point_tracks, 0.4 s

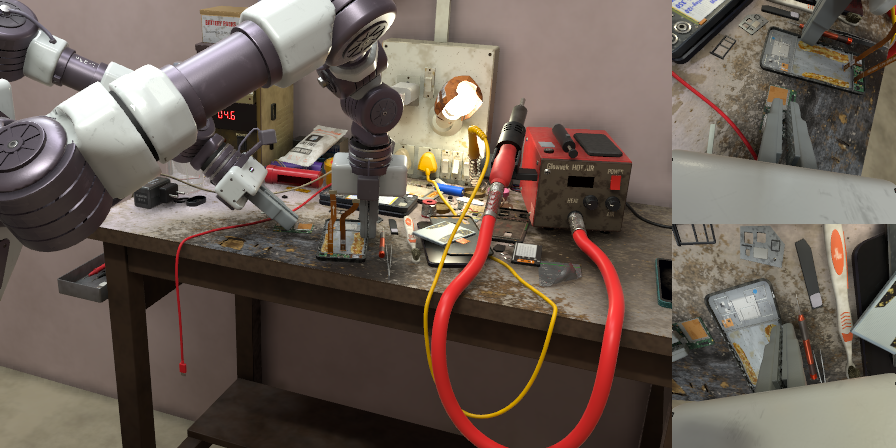R 51 23 1221, 0 86 51, 100 5 -8, 1. L -64 3 1243, 75 64 17, -9 36 -93, 7. Camera 462, 2 -93 -36
0: (368.8, 169.5, 1.160)
1: (360.4, 237.0, 1.222)
2: (373.9, 237.7, 1.220)
10: (237.7, 176.7, 1.222)
11: (294.1, 228.1, 1.231)
12: (296.4, 222.0, 1.256)

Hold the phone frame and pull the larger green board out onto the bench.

0: (370.3, 167.7, 1.158)
1: (357.0, 235.6, 1.220)
2: (380.0, 236.7, 1.217)
10: (237.1, 173.7, 1.222)
11: (293.0, 226.1, 1.227)
12: (295.9, 218.5, 1.258)
